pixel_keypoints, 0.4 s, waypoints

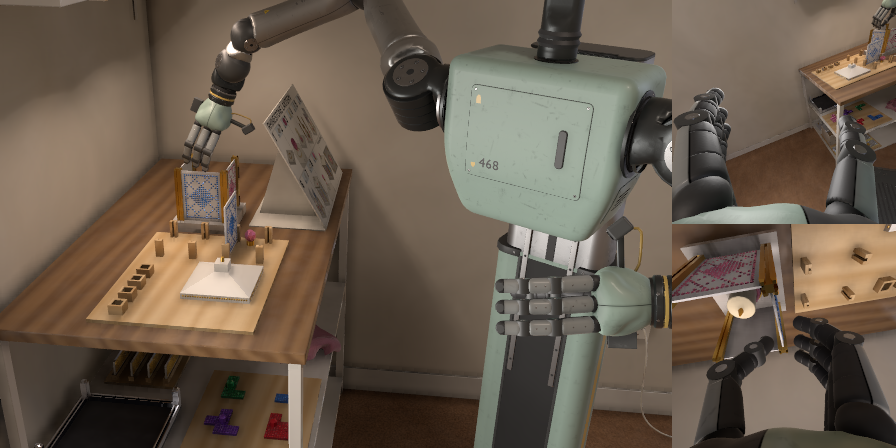R -317 -152 1651, -38 86 34, -14 31 -94, 22, tips 0 -21 145, 23 19 147, 0 19 147, -23 19 147. L 216 89 847, -94 2 34, 34 -2 94, 126, tips 0 76 145, 23 -74 147, 0 -74 147, -23 -74 147. Base. Camera 1536, 2 -92 -40

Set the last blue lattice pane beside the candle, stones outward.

R372299461367369471352374470t500500500i500500500m500500500r500500500 L786613500 B500500500
